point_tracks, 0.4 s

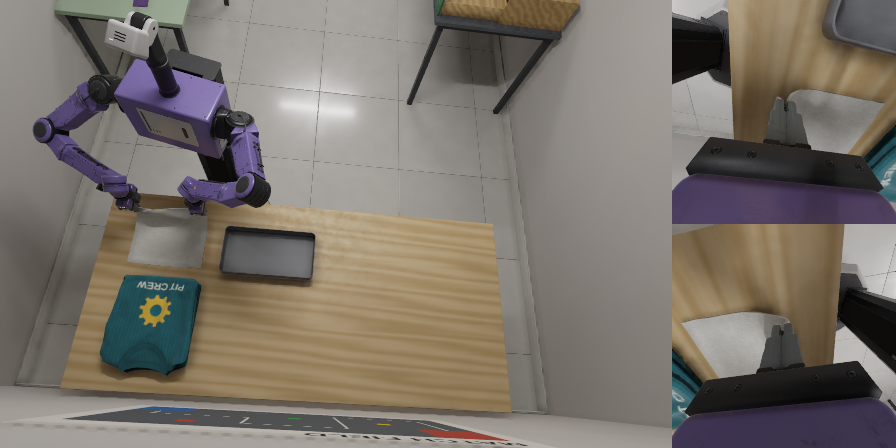R -815 -69 1659, -10 37 93, 4 -93 37, 4. L -549 -50 1680, -10 38 92, -3 92 -38, 4. Base. Camera 2479, 10 -37 -92
0: (123.4, 193.3, 1.548)
1: (134.0, 208.8, 1.655)
2: (135.4, 203.4, 1.664)
10: (195.4, 198.3, 1.569)
11: (201.3, 213.5, 1.675)
12: (202.2, 208.3, 1.684)
base: (0.000, 0.000, 0.000)

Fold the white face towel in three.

0: (122.9, 194.8, 1.548)
1: (133.7, 209.7, 1.656)
2: (134.8, 205.2, 1.663)
10: (194.8, 201.7, 1.567)
11: (201.0, 214.7, 1.676)
12: (201.7, 210.2, 1.683)
